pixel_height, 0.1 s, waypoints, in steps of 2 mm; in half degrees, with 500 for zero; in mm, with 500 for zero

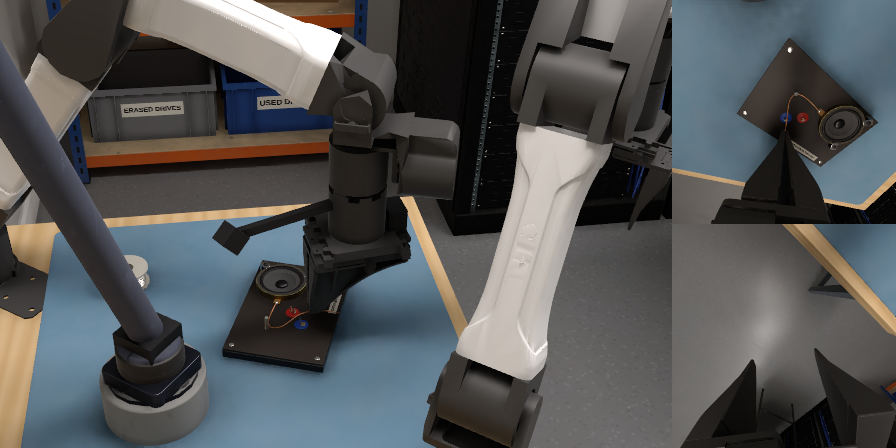R 296 532 799, -2 100 1, -86 -2 51, 75. L -9 605 716, 1 100 0, -26 0 97, 1. Camera 1508, 1 57 82, 100 -2 0

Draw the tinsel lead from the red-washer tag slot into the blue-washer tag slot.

L313308448500499500499
